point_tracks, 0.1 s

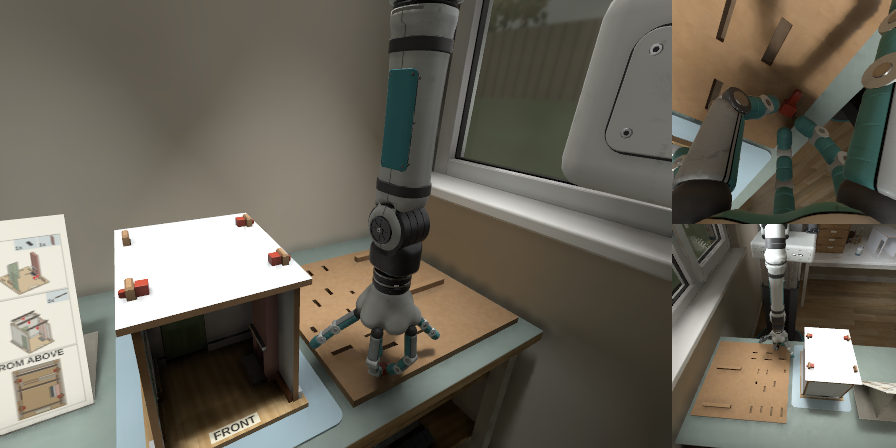R 79 235 579, -5 93 36, 16 36 -92, 27, tips 0 -22 146, 113 -36 129, 12 17 146, -12 18 146, -113 -36 129. Base. Camera 469, 5 -93 -36
0: (387.9, 299.8, 0.536)
1: (376.9, 348.8, 0.600)
2: (384.6, 368.6, 0.558)
3: (0.000, -0.022, 0.146)
4: (0.113, -0.036, 0.129)
5: (0.012, 0.017, 0.146)
6: (-0.012, 0.018, 0.146)
7: (-0.113, -0.036, 0.129)
base: (0.000, 0.000, 0.000)

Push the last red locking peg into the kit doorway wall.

0: (387.2, 306.2, 0.540)
1: (376.3, 354.2, 0.604)
2: (383.8, 374.2, 0.562)
3: (0.000, -0.021, 0.146)
4: (0.112, -0.036, 0.130)
